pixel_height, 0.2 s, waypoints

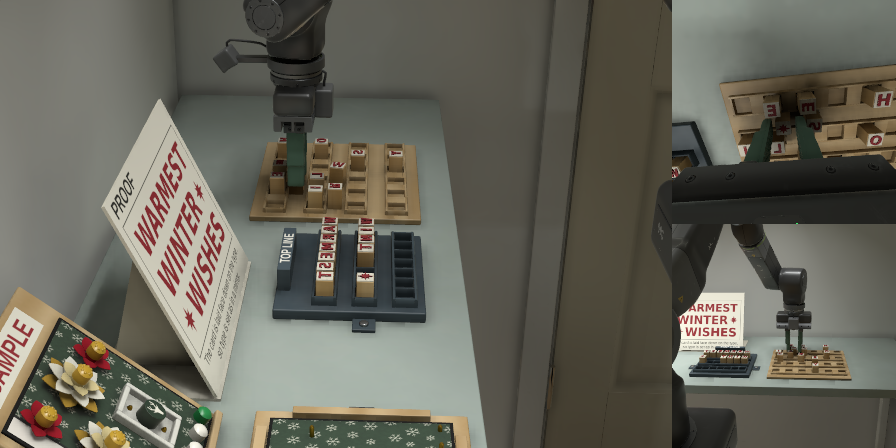R -44 560 1305, 0 100 0, 5 0 100, 27. Base. Camera 597, 0 44 90, 100 -1 0

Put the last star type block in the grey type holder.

R296170037500500500483 B500500500
